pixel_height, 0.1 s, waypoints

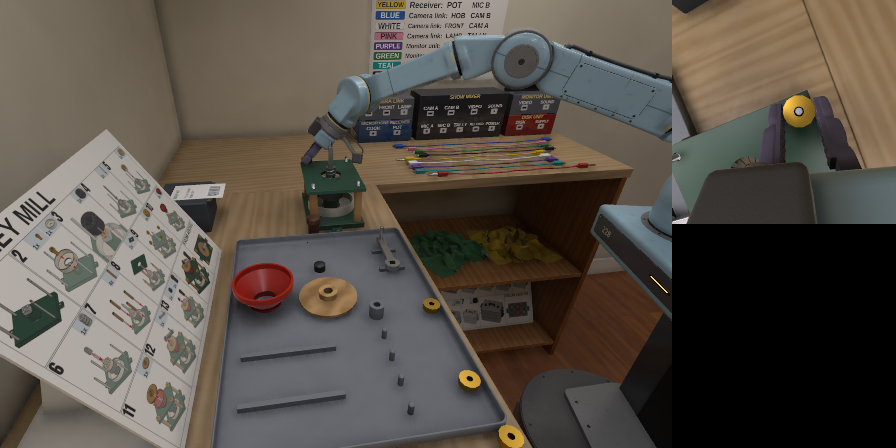R -68 334 888, -62 78 3, 5 0 100, 26. Camera 451, 0 50 86, 100 0 0

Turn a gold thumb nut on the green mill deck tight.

R306158118500516500490
